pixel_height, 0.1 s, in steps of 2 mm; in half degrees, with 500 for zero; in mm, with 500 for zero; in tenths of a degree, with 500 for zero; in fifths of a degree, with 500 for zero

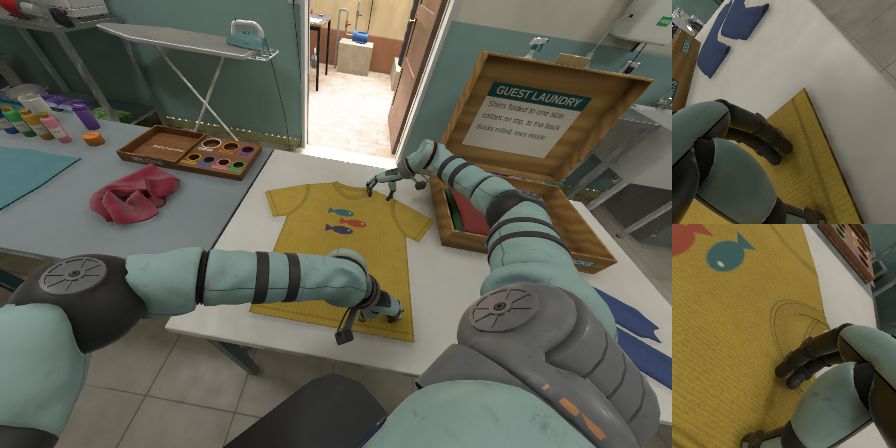R 202 499 577, 0 100 0, -96 0 28, 49, tips 13 8 105, 18 71 106, 4 70 105. L 143 499 167, 0 100 0, -100 1 -8, 50, tips 12 -8 104, 18 -70 105, 3 -70 105. Base. Head -34 40. Camera 1312, 8 75 66, 99 -10 0

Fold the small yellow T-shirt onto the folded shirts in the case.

R378195405500500500498t500502500i500498500m500498500 L376318406500500500498t501498500i500502500m500502500
